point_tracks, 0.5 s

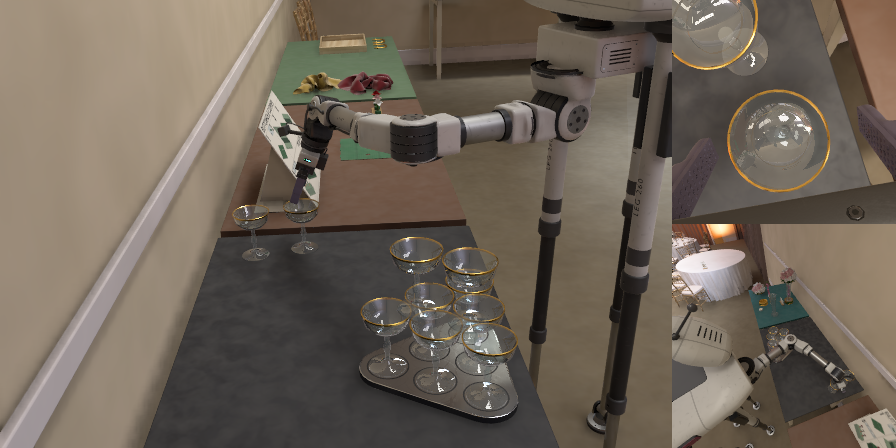R -96 -88 1747, -31 85 44, 11 -43 90, 110. Base. Camera 826, -6 -90 -43
0: (311.4, 147.0, 1.695)
1: (293.6, 198.6, 1.689)
2: (301.4, 179.4, 1.806)
base: (0.000, 0.000, 0.000)

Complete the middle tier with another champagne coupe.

0: (312.4, 166.4, 1.706)
1: (294.7, 217.8, 1.700)
2: (302.5, 197.4, 1.816)
